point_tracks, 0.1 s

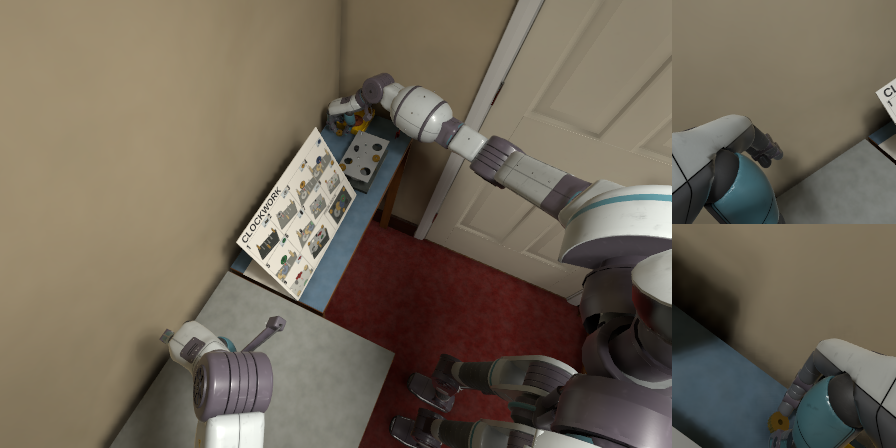R 13 -351 1408, -4 47 88, -93 -33 14, 8, tips 21 37 153, 24 76 155, 9 54 81. L -229 248 713, -2 48 88, 88 42 -21, 119, tips 21 14 152, 30 -130 154, 6 -130 154. Base. Camera 1897, 2 -48 -88
0: (340.1, 105.0, 1.303)
1: (342.0, 130.2, 1.406)
2: (335.1, 128.0, 1.410)
3: (0.021, 0.037, 0.153)
4: (0.024, 0.076, 0.155)
5: (0.009, 0.054, 0.081)
10: (194.5, 340.9, 0.607)
11: (244.7, 372.4, 0.698)
12: (184.8, 336.2, 0.727)
13: (0.021, 0.014, 0.152)
14: (0.030, -0.130, 0.154)
15: (0.006, -0.130, 0.154)
base: (0.000, 0.000, 0.000)

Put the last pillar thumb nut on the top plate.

0: (343.5, 97.9, 1.267)
1: (344.2, 123.9, 1.372)
2: (339.0, 122.6, 1.374)
3: (0.023, 0.044, 0.152)
4: (0.024, 0.071, 0.153)
5: (0.009, 0.055, 0.079)
10: (194.6, 341.2, 0.607)
11: (244.8, 372.7, 0.697)
12: (184.9, 336.5, 0.727)
13: (0.021, 0.013, 0.152)
